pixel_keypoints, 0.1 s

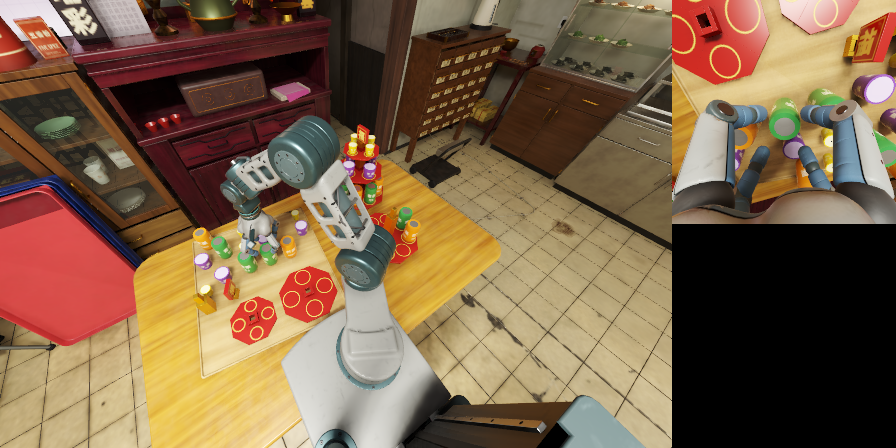R -251 69 804, 1 63 78, -82 -45 37, 66, tips 0 -43 158, 42 0 158, 0 42 158, -42 0 158. Base. Camera 1545, 0 -63 -78

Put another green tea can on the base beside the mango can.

R418496502438539500419518504t500501500i500500500m500500500r500500500 B500500500
